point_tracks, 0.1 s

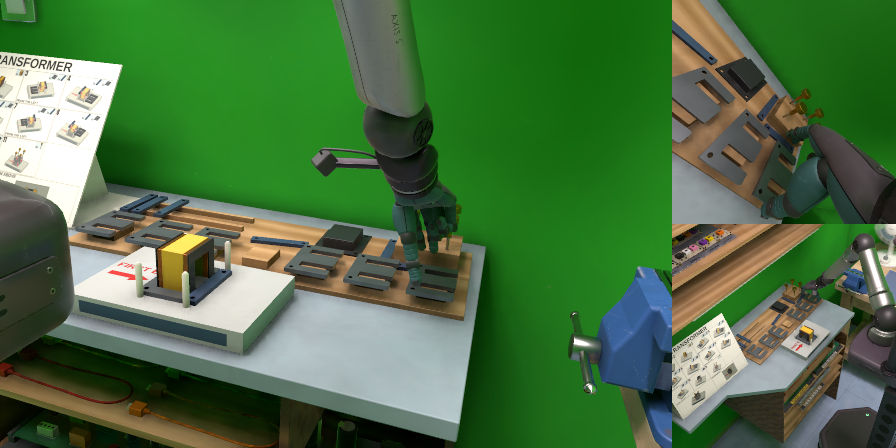R 118 52 767, 16 95 26, 27 -30 91, 96, tips 15 -3 124, 22 115 120, 4 113 125, -10 40 66, -21 39 59. Base. Camera 361, 6 -94 -34
0: (408.5, 177.0, 0.736)
1: (413.4, 276.6, 0.714)
2: (424.4, 246.6, 0.821)
3: (0.015, -0.003, 0.124)
4: (0.022, 0.115, 0.120)
5: (0.004, 0.113, 0.125)
6: (-0.010, 0.040, 0.066)
7: (-0.021, 0.039, 0.059)
base: (0.000, 0.000, 0.000)

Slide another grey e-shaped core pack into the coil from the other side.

0: (408.5, 177.0, 0.736)
1: (413.4, 276.6, 0.714)
2: (424.4, 246.6, 0.820)
4: (0.022, 0.115, 0.121)
5: (0.004, 0.113, 0.124)
